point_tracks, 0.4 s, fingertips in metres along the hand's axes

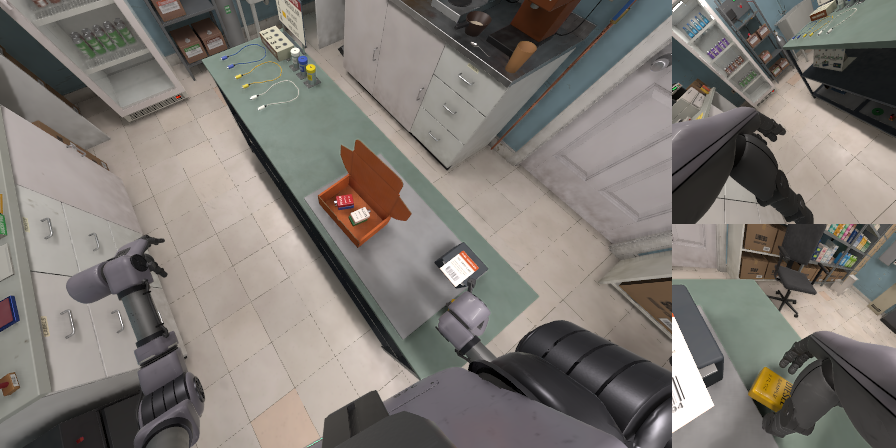R 425 299 767, -8 20 98, 87 49 -3, 66, tips 15 6 124, 24 87 125, 5 87 125, -11 40 66, -27 38 59. L -566 108 722, 0 36 93, 41 85 -33, 96, tips 15 12 123, 26 -105 124, 5 -106 125, -16 -106 122, -40 -102 103. Base. Camera 869, 0 -36 -93
0: (484.9, 317.5, 0.650)
1: (448.0, 303.9, 0.768)
2: (470.1, 316.5, 0.766)
3 thumb: (0.015, 0.006, 0.124)
4 index: (0.024, 0.087, 0.125)
5 middle: (0.005, 0.087, 0.125)
6 ring: (-0.011, 0.040, 0.066)
7 little: (-0.027, 0.038, 0.059)
10: (127.5, 246.6, 0.611)
11: (162.5, 273.0, 0.703)
12: (156.8, 240.7, 0.742)
13 thumb: (0.015, 0.012, 0.123)
14 index: (0.026, -0.105, 0.124)
15 middle: (0.005, -0.106, 0.125)
16 ring: (-0.016, -0.106, 0.122)
17 little: (-0.040, -0.102, 0.103)
base: (0.000, 0.000, 0.000)

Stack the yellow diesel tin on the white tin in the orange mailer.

0: (481.8, 317.3, 0.665)
1: (449.8, 306.0, 0.783)
2: (464.1, 314.1, 0.781)
3 thumb: (0.015, 0.022, 0.124)
4 index: (0.023, 0.071, 0.125)
5 middle: (0.005, 0.071, 0.125)
6 ring: (-0.012, 0.040, 0.065)
10: (127.6, 246.6, 0.611)
11: (162.6, 273.0, 0.703)
12: (157.0, 240.7, 0.742)
